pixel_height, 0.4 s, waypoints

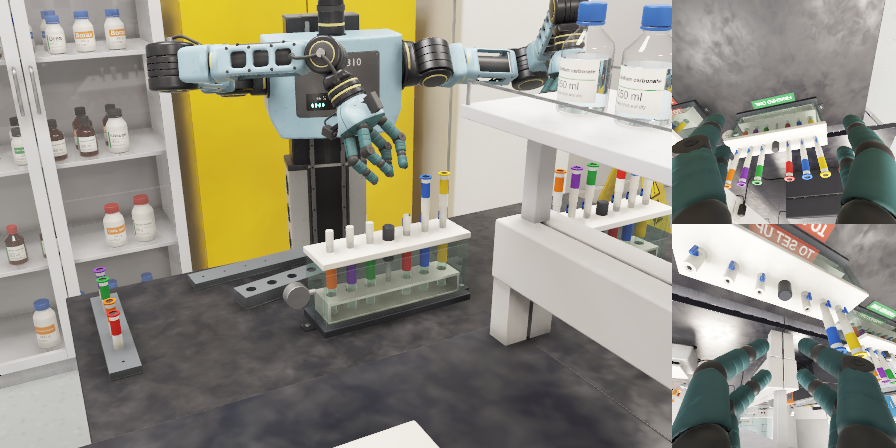R 79 341 1090, 45 82 -36, 64 -2 77, 27, tips 18 -22 131, 19 22 131, -19 21 131, -19 -21 131. L 490 322 1380, 5 97 -26, 98 0 18, 112, tips 19 66 131, 19 -66 131, -19 -66 131, -19 66 131. Base. Camera 615, -1 38 93, 100 3 0

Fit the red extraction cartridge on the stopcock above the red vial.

R287211220501508500501t501499500i500500500m500500500r500500500 L571114292500500500500 B500500500
